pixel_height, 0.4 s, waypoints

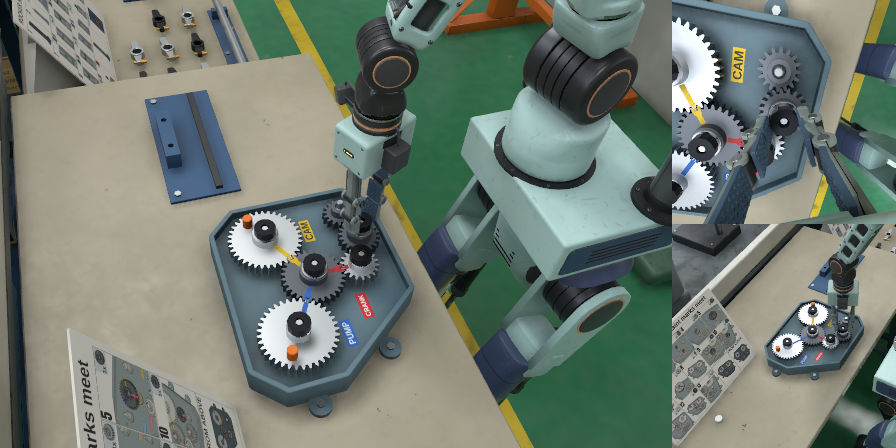R 90 726 652, 0 100 1, 71 0 70, 32. Base. Camera 828, 5 75 65, 100 -7 0

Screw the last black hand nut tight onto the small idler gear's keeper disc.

R361213101499500500515 B500500500
